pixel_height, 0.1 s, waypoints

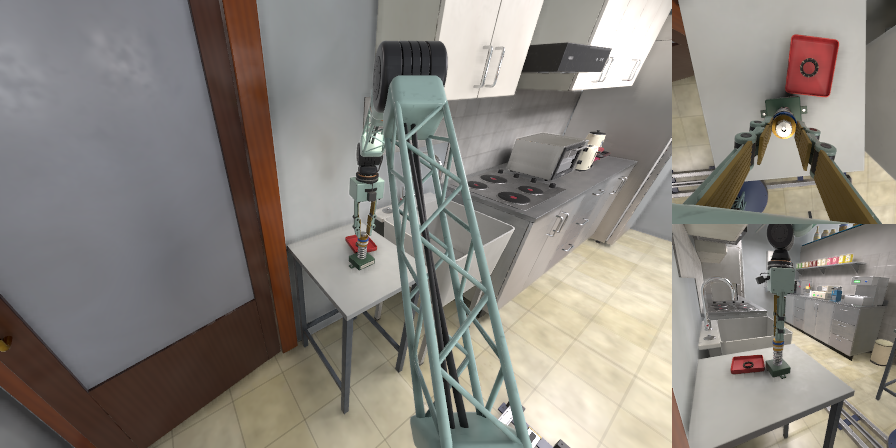R 122 601 966, 0 100 0, 94 0 33, 41. Camera 780, 0 51 86, 100 0 0

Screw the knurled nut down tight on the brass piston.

R363229181500500500519
